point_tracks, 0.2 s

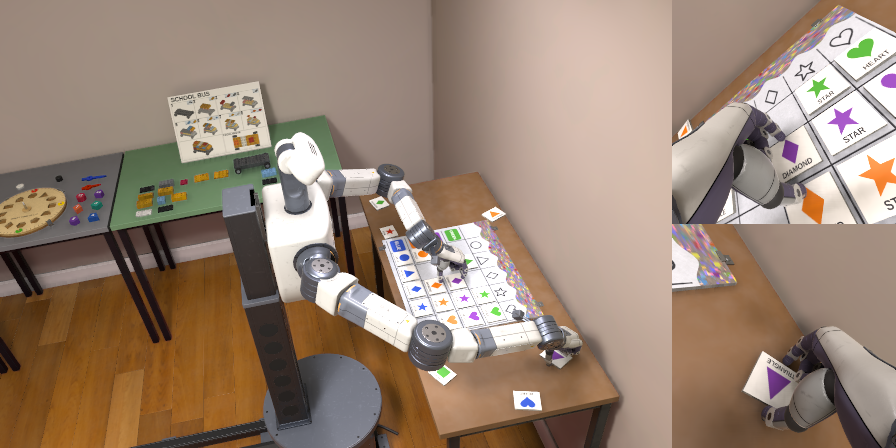R 635 375 1756, 11 77 63, 77 -47 43, 38, tips 15 10 125, 15 83 126, 6 44 75, -10 40 66, -22 39 59. L 383 176 2015, 8 78 62, -98 16 -8, 39, tips 14 -9 125, 14 -83 126, 6 -43 71, -10 -40 63, -21 -40 57. Base. Camera 1474, -11 -77 -63
0: (561.3, 325.8, 1.681)
1: (550.0, 359.4, 1.743)
2: (562.5, 348.1, 1.768)
3: (0.015, 0.010, 0.125)
4: (0.015, 0.083, 0.126)
5: (0.006, 0.044, 0.075)
6: (-0.010, 0.040, 0.066)
7: (-0.022, 0.039, 0.059)
10: (452.9, 249.0, 1.940)
11: (442.7, 277.9, 2.013)
12: (460.1, 274.9, 2.017)
13: (0.014, -0.009, 0.125)
14: (0.014, -0.083, 0.126)
15: (0.006, -0.043, 0.071)
16: (-0.010, -0.040, 0.063)
17: (-0.021, -0.040, 0.057)
base: (0.000, 0.000, 0.000)

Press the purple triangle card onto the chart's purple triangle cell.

0: (561.3, 326.1, 1.681)
1: (550.2, 359.5, 1.744)
2: (562.1, 348.7, 1.768)
3: (0.015, 0.011, 0.125)
4: (0.015, 0.081, 0.126)
5: (0.006, 0.044, 0.074)
6: (-0.010, 0.040, 0.065)
7: (-0.021, 0.039, 0.059)
10: (448.8, 250.3, 1.939)
11: (435.9, 279.0, 2.009)
12: (453.5, 277.0, 2.017)
13: (0.015, -0.009, 0.125)
15: (0.006, -0.043, 0.073)
16: (-0.010, -0.041, 0.065)
17: (-0.021, -0.039, 0.058)
